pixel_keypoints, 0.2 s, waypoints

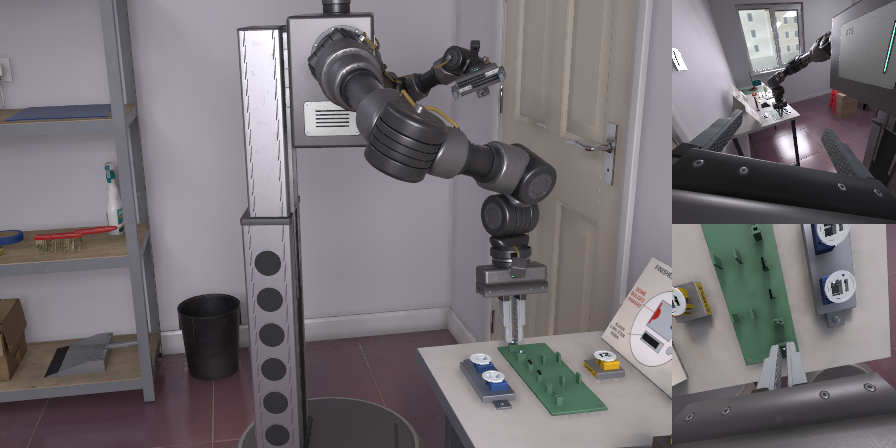R 304 190 1269, 5 99 12, -99 7 -14, 9. L 360 -349 1867, -18 35 -92, -90 31 30, 110. Base. Camera 588, -3 -96 -29

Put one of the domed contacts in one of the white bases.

R673553498680655497669657498 L640281500 B500500500
